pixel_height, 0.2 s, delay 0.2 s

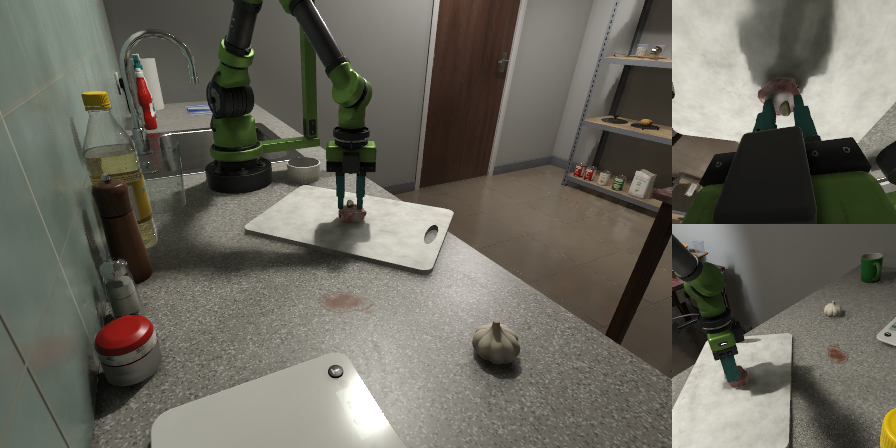R 30 326 726, 0 100 0, -100 0 3, 28. Camera 372, 0 46 89, 100 0 0

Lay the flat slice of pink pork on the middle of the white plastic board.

R346199048500516500500
